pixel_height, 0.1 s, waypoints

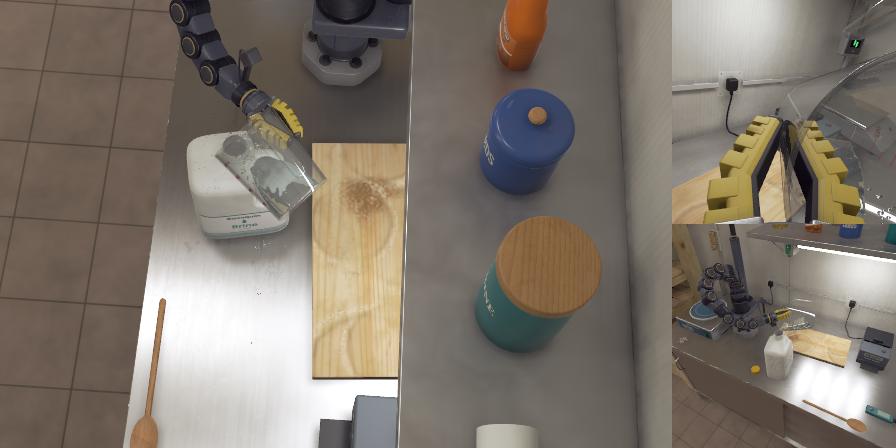R -26 1418 727, 68 -11 -73, -73 -12 -67, 0. Camera 1746, 3 93 38, 100 -4 0

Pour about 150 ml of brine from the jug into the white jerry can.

R288134328499500499500
